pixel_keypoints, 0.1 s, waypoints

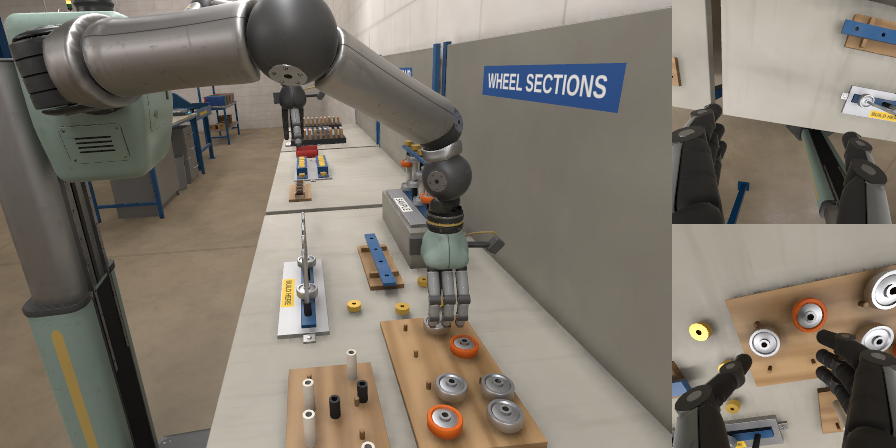R 187 143 746, 5 94 35, -4 35 -94, 71, tips 0 -45 145, 23 43 146, 0 43 147, -23 44 146. L -117 -252 1232, 5 94 35, 18 34 -93, 126, tips 0 76 145, 23 -74 147, 0 -74 147, -23 -74 147. Base. Camera 488, -5 -94 -35

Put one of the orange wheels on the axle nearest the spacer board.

R631547459621620466633668455t500499500i500501500m500500500r500500500 L456307500462376500457365500 B500500501
